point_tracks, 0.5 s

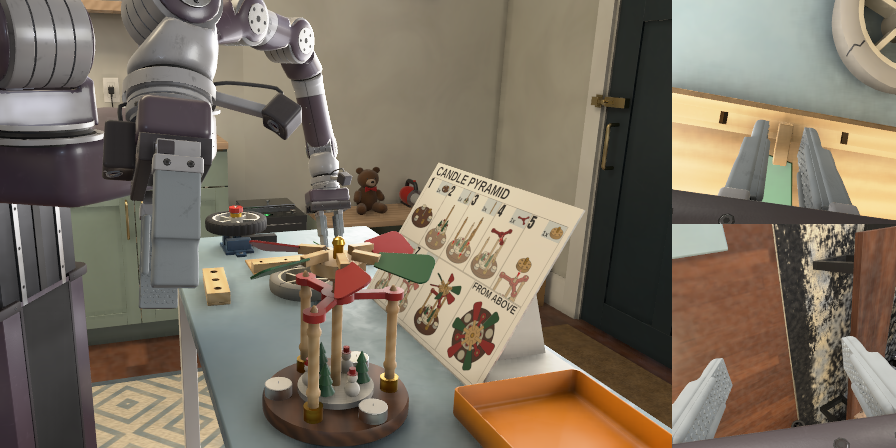R -121 41 440, 5 97 -25, 36 -25 -90, 94. L -9 42 1430, 11 99 -12, -94 6 -33, 27. Base. Camera 459, 2 -97 -26
0: (168.5, 124.7, 0.470)
1: (157.0, 293.3, 0.491)
2: (175.0, 266.0, 0.389)
10: (325.4, 190.4, 1.444)
11: (321.4, 242.2, 1.422)
12: (340.5, 240.7, 1.437)
base: (0.000, 0.000, 0.000)

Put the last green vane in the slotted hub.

0: (168.5, 124.6, 0.470)
1: (157.1, 293.3, 0.491)
2: (175.0, 266.1, 0.389)
10: (324.9, 194.9, 1.445)
11: (321.1, 246.7, 1.424)
12: (340.1, 245.1, 1.440)
base: (0.000, 0.000, -0.001)
